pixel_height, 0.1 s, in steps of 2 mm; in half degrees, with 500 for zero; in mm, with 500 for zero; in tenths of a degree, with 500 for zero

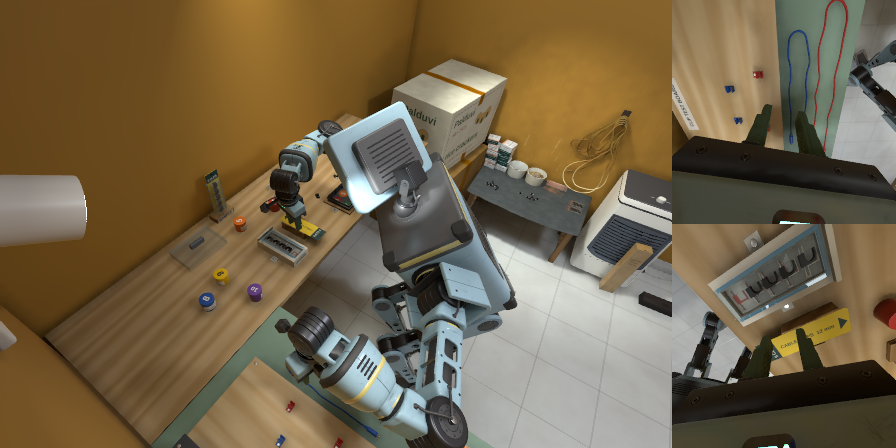R -122 926 898, 10 99 8, -66 0 75, 34. L -33 865 346, -1 100 0, 77 0 64, 34. Base. Camera 1827, 2 72 70, 100 -3 0

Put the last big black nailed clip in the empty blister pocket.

R301212450499527501500 L312372481 B500500500
